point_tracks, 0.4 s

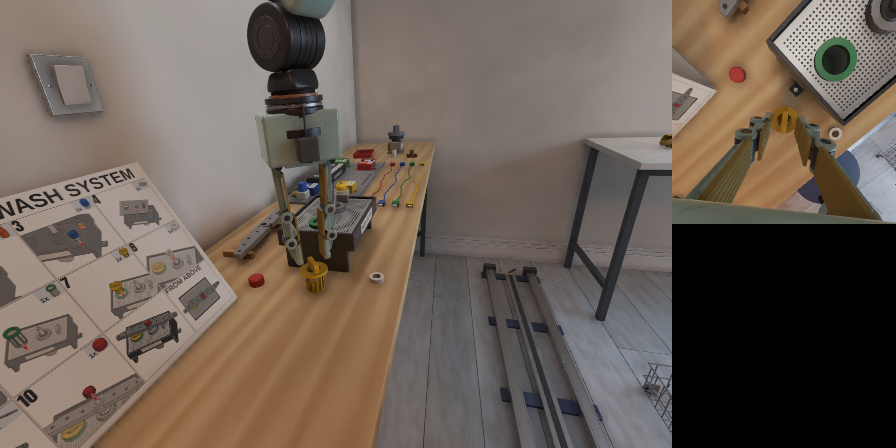R -47 42 607, 7 92 39, 93 -20 30, 40. Base. Camera 1162, -7 -92 -39
0: (302.6, 183.4, 0.561)
1: (294.1, 249.3, 0.599)
2: (324.8, 242.3, 0.616)
base: (0.000, 0.000, 0.000)

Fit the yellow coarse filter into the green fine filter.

0: (304.0, 195.7, 0.570)
1: (295.6, 259.7, 0.608)
2: (325.8, 252.6, 0.626)
